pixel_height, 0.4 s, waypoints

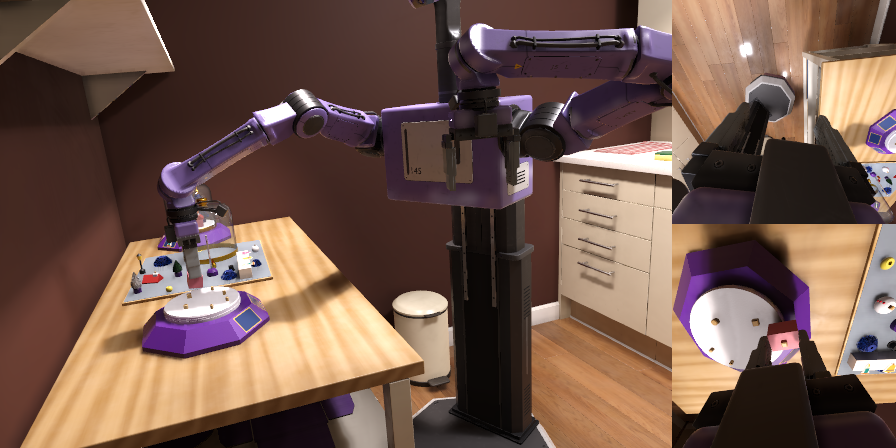R -374 346 1068, 0 100 0, -38 0 93, 41. L 239 155 826, 0 100 0, -100 0 1, 94. Base. Camera 459, -3 24 97, 99 10 0

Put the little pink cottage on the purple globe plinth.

R187284094499502501491 L480179303 B500500499
